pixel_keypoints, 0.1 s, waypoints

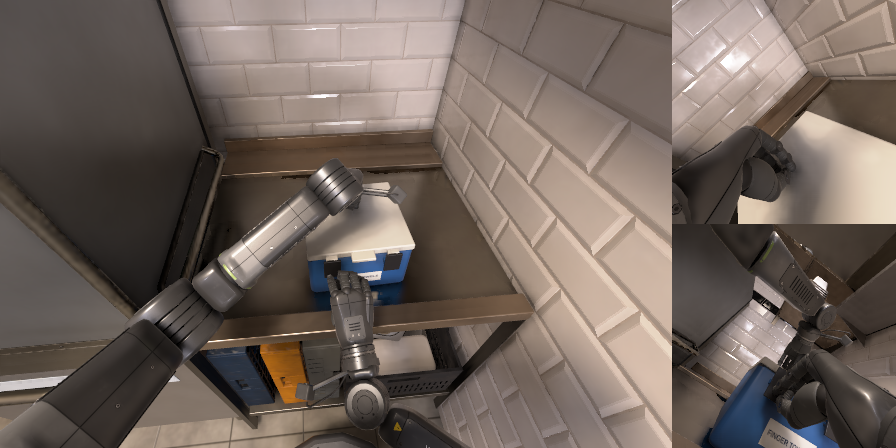R -2 119 607, -17 -43 89, -6 -89 -45, 0, tips 12 40 122, 24 51 126, 3 51 125, -13 52 121, -28 53 109. L 37 -44 683, 4 52 85, -16 85 -51, 0, tips 14 -46 121, 24 -50 124, 3 -47 124, -13 -51 122, -28 -53 110. Base. Head -6 46. Camera 1476, 0 -70 -72

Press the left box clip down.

R512655483500594486499583485t504525488i498487493m501493496r500500500 L514427513513483510514473510t497505502i500501499m499496503l500500500 B500500500 E505500
